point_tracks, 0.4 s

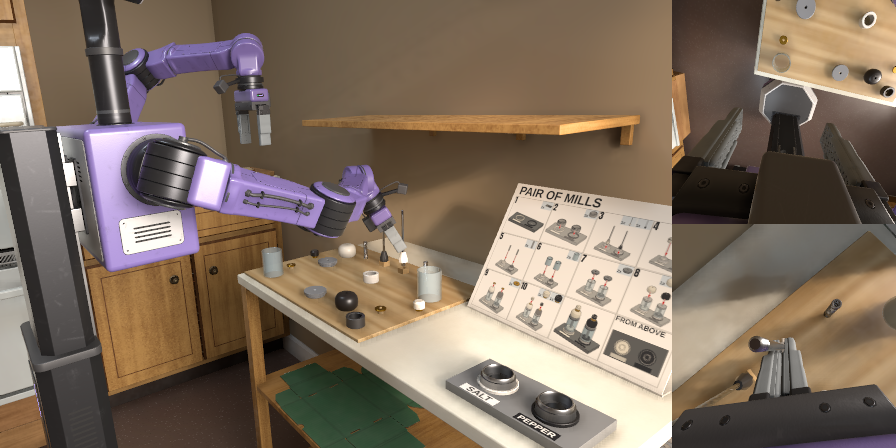R 169 57 1332, 54 80 25, 8 24 -97, 5. L -205 -214 1274, 5 97 24, 60 17 -78, 94. Base. Camera 475, -5 -97 -24
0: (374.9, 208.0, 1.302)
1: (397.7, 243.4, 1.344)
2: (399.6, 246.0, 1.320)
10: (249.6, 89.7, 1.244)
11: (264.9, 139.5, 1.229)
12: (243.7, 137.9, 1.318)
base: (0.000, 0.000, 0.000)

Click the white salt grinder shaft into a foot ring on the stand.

0: (383.1, 189.6, 1.216)
1: (405.5, 228.6, 1.260)
2: (407.9, 230.6, 1.241)
10: (249.3, 89.6, 1.244)
11: (264.7, 139.4, 1.228)
12: (243.5, 137.8, 1.318)
